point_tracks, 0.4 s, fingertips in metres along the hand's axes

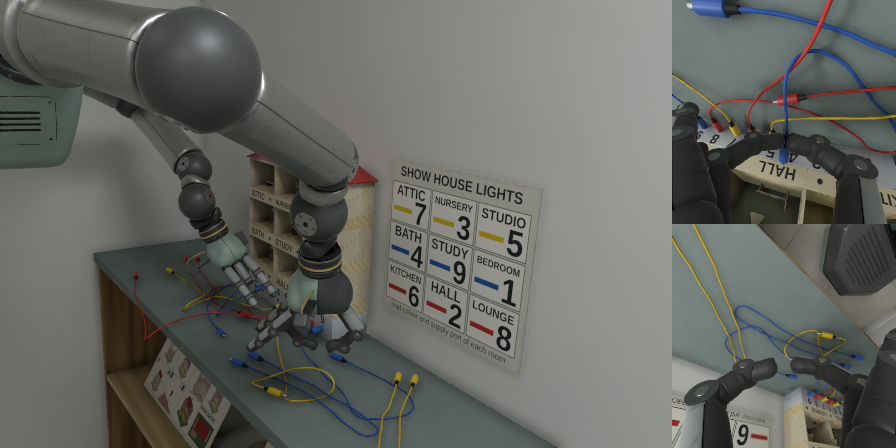R -21 188 910, 0 87 49, -98 -9 17, 12, tips 0 -16 129, 23 101 130, 0 14 131, -23 101 131. L -190 154 1338, 44 86 25, -46 -2 89, 1, tips 0 12 129, 23 -90 138, 0 -7 131, -23 -90 139. Base. Camera 542, 4 -97 -25
0: (319.3, 282.6, 0.852)
1: (331.2, 349.9, 0.908)
2: (310.3, 347.3, 0.913)
3 thumb: (0.000, -0.016, 0.129)
4 index: (0.023, 0.101, 0.130)
5 middle: (0.000, 0.014, 0.131)
6 ring: (-0.023, 0.101, 0.131)
10: (222.2, 246.7, 1.308)
11: (247.2, 292.4, 1.348)
12: (250.4, 293.6, 1.329)
13 thumb: (0.000, 0.012, 0.129)
14 index: (0.023, -0.090, 0.138)
15 middle: (0.000, -0.007, 0.131)
16 ring: (-0.023, -0.090, 0.139)
base: (0.000, 0.000, 0.000)

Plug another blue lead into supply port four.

0: (319.4, 282.9, 0.852)
1: (331.3, 350.1, 0.908)
2: (310.3, 347.5, 0.913)
4 index: (0.023, 0.102, 0.130)
6 ring: (-0.023, 0.102, 0.130)
10: (235.8, 254.7, 1.337)
11: (253.5, 302.8, 1.371)
12: (257.4, 303.8, 1.354)
13 thumb: (0.000, 0.009, 0.127)
14 index: (0.023, -0.089, 0.139)
15 middle: (0.000, -0.004, 0.129)
